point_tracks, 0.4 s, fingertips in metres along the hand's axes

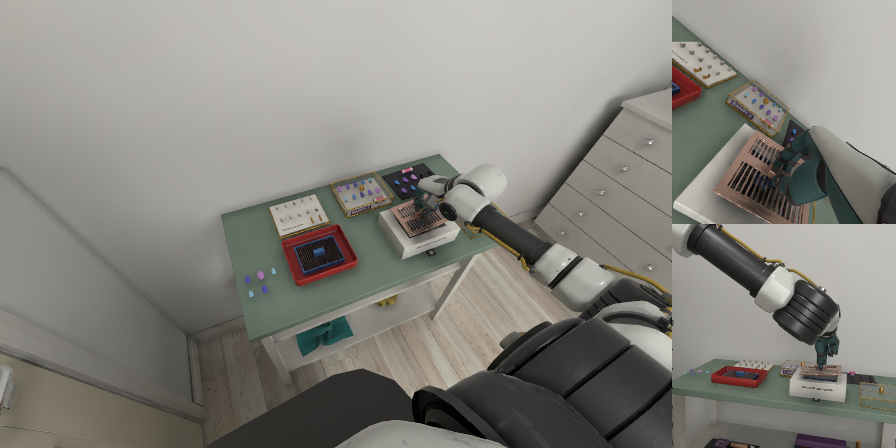R 238 -40 811, -2 58 82, -39 -75 52, 5, tips 15 35 124, 24 55 126, 6 55 125, -10 43 56, -22 41 51. Base. Camera 691, 0 -64 -77
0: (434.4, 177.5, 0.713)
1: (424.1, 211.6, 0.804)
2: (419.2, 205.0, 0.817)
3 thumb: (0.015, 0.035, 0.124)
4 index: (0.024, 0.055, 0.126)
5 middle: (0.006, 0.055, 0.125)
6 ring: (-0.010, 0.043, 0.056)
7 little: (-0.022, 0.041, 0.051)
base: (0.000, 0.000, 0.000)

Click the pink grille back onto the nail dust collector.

0: (437.2, 178.4, 0.714)
1: (423.9, 211.9, 0.806)
2: (420.0, 206.6, 0.817)
3 thumb: (0.025, 0.089, 0.081)
4 index: (0.016, 0.024, 0.107)
5 middle: (0.004, 0.028, 0.105)
6 ring: (-0.010, 0.043, 0.055)
7 little: (-0.021, 0.041, 0.051)
